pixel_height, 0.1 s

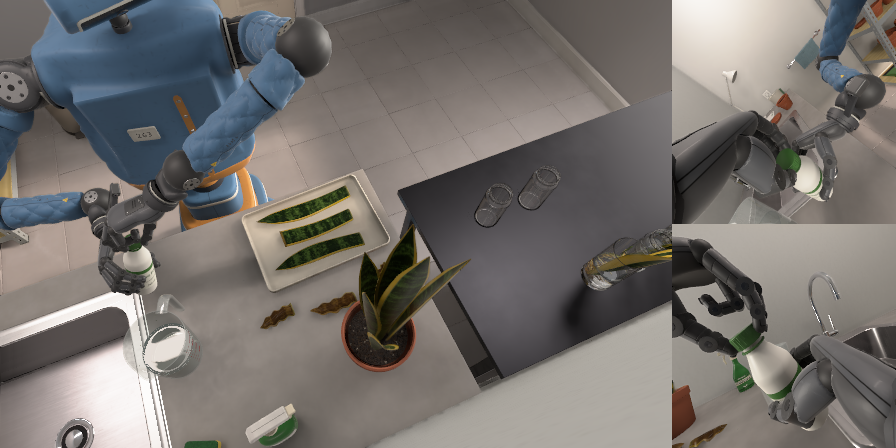R -432 864 334, 85 33 -41, -30 -34 -89, 35, tips 16 17 123, 25 67 124, 6 72 125, -15 76 120. L -425 774 368, -22 94 -26, 91 30 30, 22, tips 16 -28 123, 26 -70 125, 6 -65 124, -13 -41 59. Camera 1134, -1 89 46, 100 1 0

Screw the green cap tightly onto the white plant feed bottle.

R144272270501500500485t504530493i499485495m500492498r500495500 L135241359493525493485t503476492i499514497m500512495r500499498
